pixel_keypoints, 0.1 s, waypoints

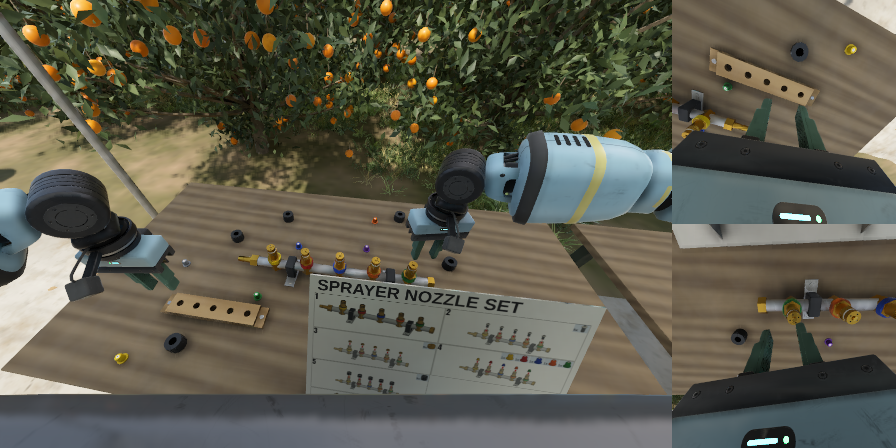R 204 67 517, 0 69 72, -100 5 -5, 33. L -346 117 444, 0 69 72, -100 -1 0, 34. Base. Camera 570, 0 -69 -72

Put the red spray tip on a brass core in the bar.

R635474527623528528603534516 L284532505312588504339588503 B500500500
